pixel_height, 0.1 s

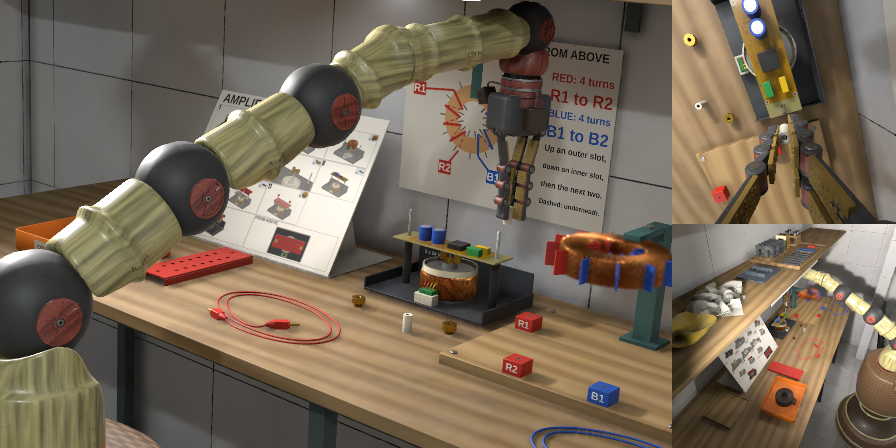R 295 403 1710, 0 100 -1, 83 1 56, 10. Base. Camera 585, 1 25 97, 100 -6 0

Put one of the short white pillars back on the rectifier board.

R507208179501501499493 B500500500
